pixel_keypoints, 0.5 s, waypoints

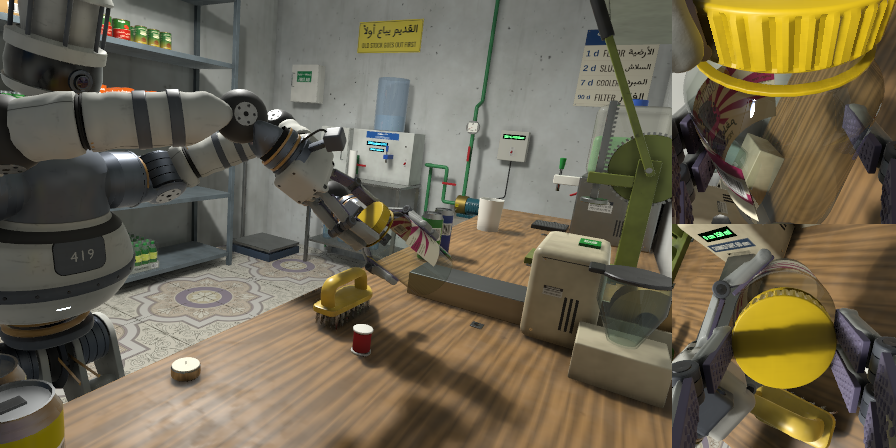R 44 -9 659, 73 57 37, -21 71 -68, 67. L 112 45 685, 53 41 -74, -61 79 0, 83. Camera 342, 8 -97 -22

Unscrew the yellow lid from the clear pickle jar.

R441398476502464479488513481 L526495499552576498588507499
